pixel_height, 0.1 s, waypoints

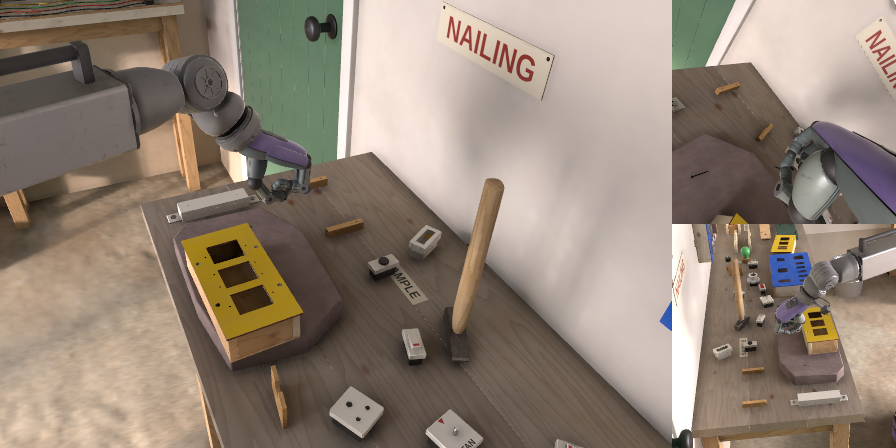R -62 484 663, 8 98 -17, 86 2 51, 0, tips 17 43 102, 21 52 102, 7 34 81, -8 30 73, -17 31 65. Base. Camera 601, 2 62 79, 100 -3 0

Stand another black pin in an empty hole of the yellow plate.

R284203130485473483500t501502499i500497497m500500500r500500499l500501500 B501501500
